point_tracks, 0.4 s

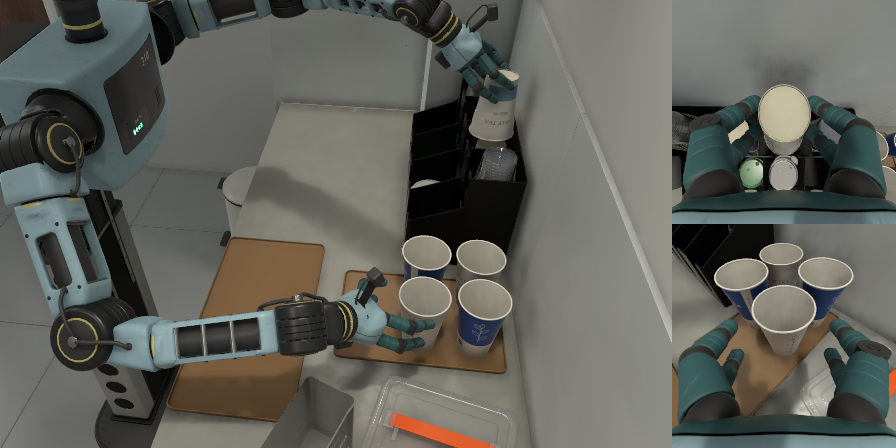R 103 144 919, 68 1 73, 61 53 -58, 95, tips 19 -56 131, 19 56 131, -19 56 132, -19 -56 131. L 310 -270 1065, 76 55 36, -13 66 -74, 45, tips 19 31 131, 19 -31 131, -19 -32 131, -19 33 131. Base. Camera 855, 0 -74 -67
0: (349.0, 318.6, 0.832)
1: (374.6, 289.5, 0.953)
2: (422.0, 333.3, 0.886)
3: (0.019, -0.056, 0.131)
4: (0.019, 0.056, 0.131)
5: (-0.019, 0.056, 0.132)
6: (-0.019, -0.056, 0.131)
10: (454.5, 39.4, 1.022)
11: (498.8, 89.6, 1.041)
12: (495.9, 73.4, 1.089)
13: (0.019, 0.031, 0.131)
14: (0.019, -0.031, 0.131)
15: (-0.019, -0.032, 0.131)
16: (-0.019, 0.033, 0.131)
base: (0.000, 0.000, 0.000)

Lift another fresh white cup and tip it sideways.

0: (375.6, 314.1, 0.877)
1: (396.9, 287.1, 0.998)
2: (443.6, 328.6, 0.931)
3: (0.019, -0.055, 0.131)
6: (-0.019, -0.056, 0.132)
10: (451.5, 71.2, 1.064)
11: (493.8, 116.8, 1.088)
12: (491.7, 103.9, 1.125)
13: (0.019, 0.029, 0.130)
14: (0.019, -0.027, 0.130)
15: (-0.019, -0.028, 0.130)
16: (-0.019, 0.029, 0.131)
